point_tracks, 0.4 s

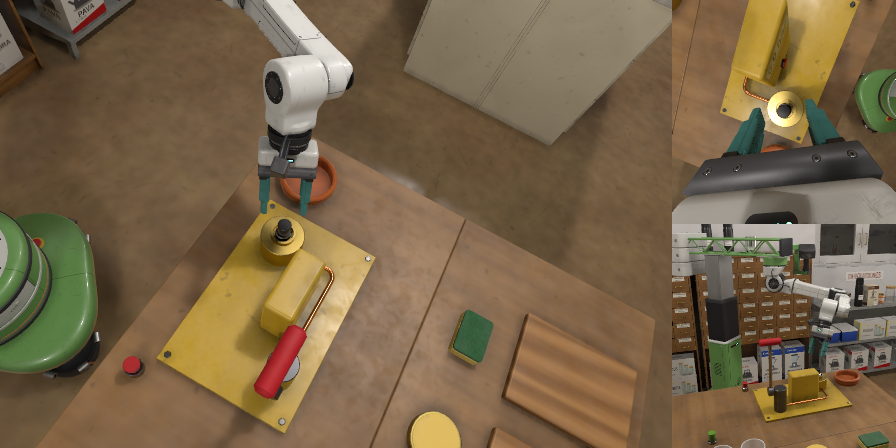R -93 -34 819, -14 77 62, -99 -4 -17, 58. Camera 897, 18 -46 -87
0: (287.7, 144.6, 0.744)
1: (304.7, 204.8, 0.825)
2: (260.6, 202.9, 0.812)

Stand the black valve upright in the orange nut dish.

0: (289.2, 154.9, 0.772)
1: (306.5, 211.6, 0.854)
2: (265.7, 213.2, 0.837)
